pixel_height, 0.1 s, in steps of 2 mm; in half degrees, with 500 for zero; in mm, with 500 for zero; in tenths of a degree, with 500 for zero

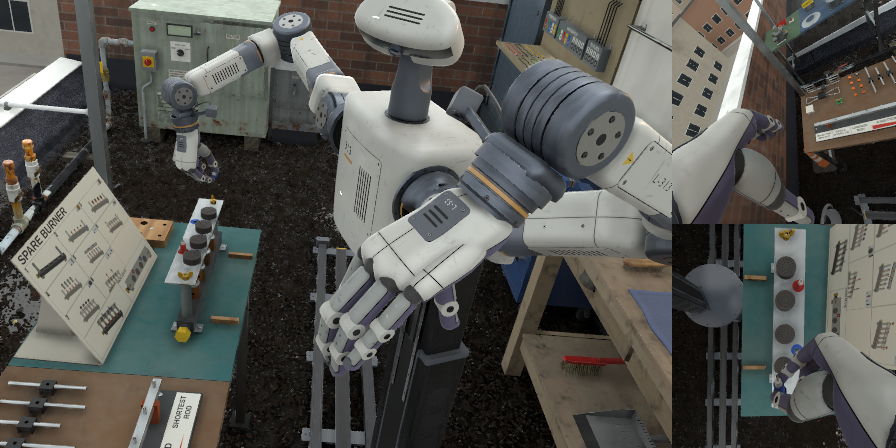R -246 704 1363, 50 73 46, -33 65 -68, 2, tips 14 35 124, 16 59 125, 7 45 66, -10 42 59, -21 40 53. L 83 337 392, 0 100 0, 93 0 37, 96, tips 15 12 123, 21 -106 124, 4 -106 125, -13 -107 122, -28 -104 102. Base. Camera 1832, 5 52 86, 99 -10 0

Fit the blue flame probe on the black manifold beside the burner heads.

R206177559482494498498t501505499i500494499m500500500r500501499l500500500 B500500500
